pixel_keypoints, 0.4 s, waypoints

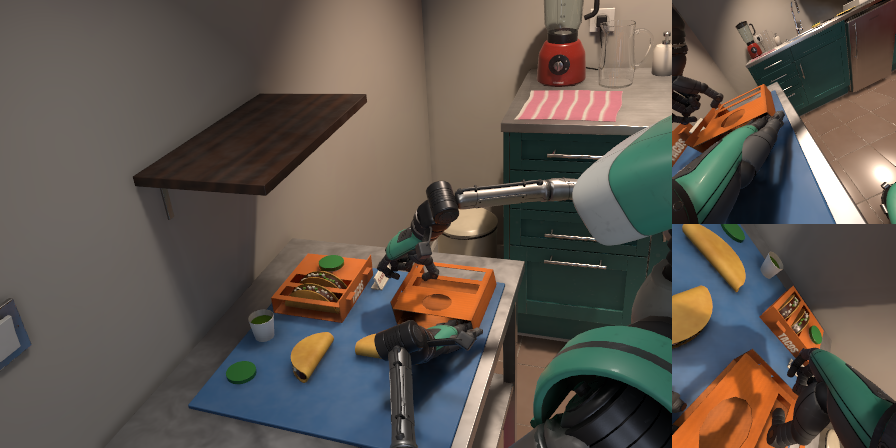R 158 116 1392, 31 74 60, -90 2 44, 31, tips 16 15 107, 16 78 107, 6 44 75, -10 40 66, -22 39 60. L 229 276 1249, 41 78 48, -33 61 -72, 30, tips 56 -104 74, 27 -144 97, 4 -153 102, -18 -145 97, -40 -123 86. Base. Camera 827, -12 -88 -46

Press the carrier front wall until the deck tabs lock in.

R564512467585590457561587458t500500499i500500500m500500501r501500500l500500500 L599655506618739503622712501t500500500i500500500m499500501r496516514 B500500500
